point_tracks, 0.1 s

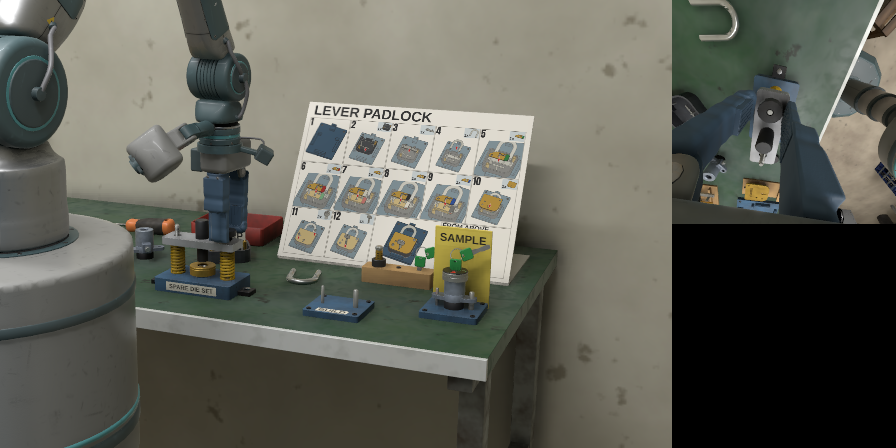R -182 15 1623, -2 97 25, -43 22 -87, 35. Base. Camera 518, 1 -97 -25
0: (219.1, 158.1, 1.593)
1: (229.1, 228.8, 1.647)
2: (210.5, 236.8, 1.599)
base: (0.000, 0.000, 0.000)

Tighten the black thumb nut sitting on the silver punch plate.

0: (224.2, 158.4, 1.592)
1: (225.5, 228.9, 1.648)
2: (225.4, 237.8, 1.595)
